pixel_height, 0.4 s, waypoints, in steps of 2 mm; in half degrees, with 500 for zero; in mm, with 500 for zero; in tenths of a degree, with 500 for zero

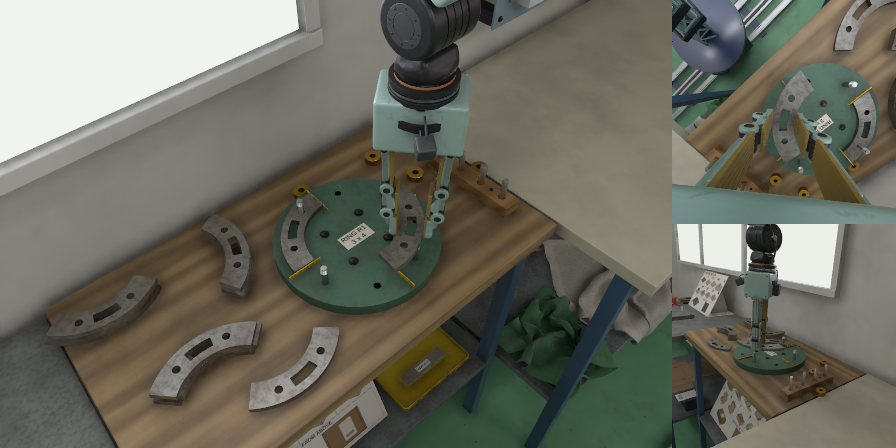R 87 662 598, -1 100 -2, -99 -1 17, 41. Base. Camera 1585, -4 74 67, 100 5 0

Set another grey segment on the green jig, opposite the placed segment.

R421209458503492499491 B500500500
